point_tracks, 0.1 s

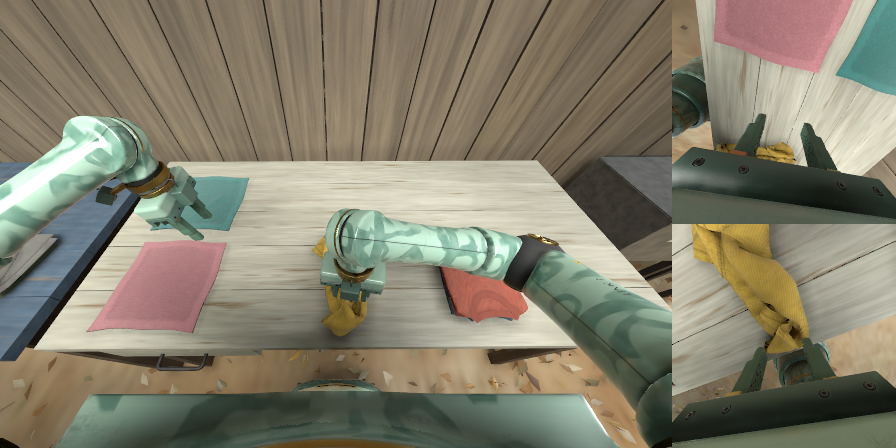R 29 147 479, -1 62 78, 99 14 -10, 50. L -304 1 504, 16 58 80, -3 -81 59, 50. Base. Head 0 52. Camera 1381, 0 -61 -79
0: (352.6, 265.1, 0.385)
1: (332.7, 289.1, 0.482)
2: (365.0, 294.6, 0.475)
10: (157.3, 185.7, 0.408)
11: (204.8, 211.6, 0.524)
12: (194.7, 236.7, 0.483)
base: (0.000, 0.000, 0.000)
head: (-0.001, 0.909)

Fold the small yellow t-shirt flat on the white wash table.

0: (354.6, 261.1, 0.389)
1: (334.6, 284.9, 0.488)
2: (366.5, 291.9, 0.478)
10: (162.7, 185.3, 0.410)
11: (208.3, 211.2, 0.527)
12: (198.6, 236.1, 0.486)
